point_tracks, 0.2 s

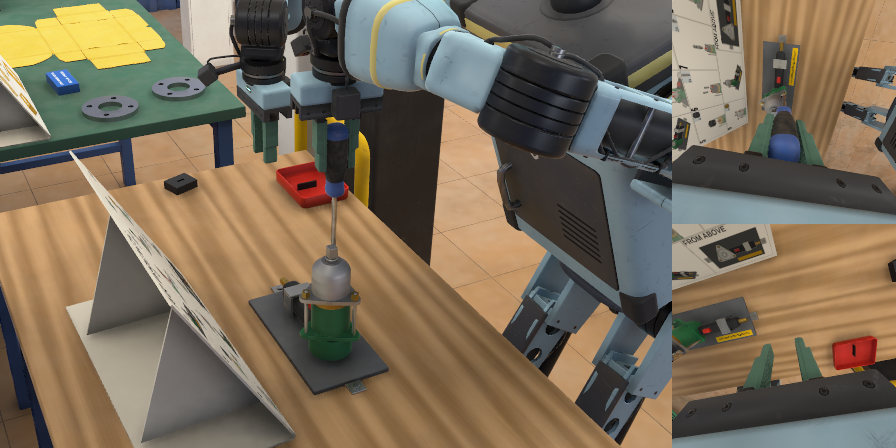R -112 -118 1431, -2 86 51, -45 -46 76, 31. L -1 -86 1208, -2 85 52, 94 -15 30, 29. Base. Camera 849, 2 -86 -51
0: (262.3, 77.3, 1.370)
1: (270.3, 155.3, 1.412)
2: (257.8, 142.3, 1.450)
10: (336.2, 74.0, 1.146)
11: (351.2, 156.0, 1.215)
12: (316.7, 160.9, 1.201)
base: (0.000, 0.000, 0.000)

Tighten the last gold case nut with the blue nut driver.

0: (262.3, 77.6, 1.370)
1: (270.3, 155.5, 1.412)
2: (257.7, 142.5, 1.451)
10: (337.8, 74.7, 1.144)
11: (342.7, 159.5, 1.206)
12: (327.9, 158.2, 1.208)
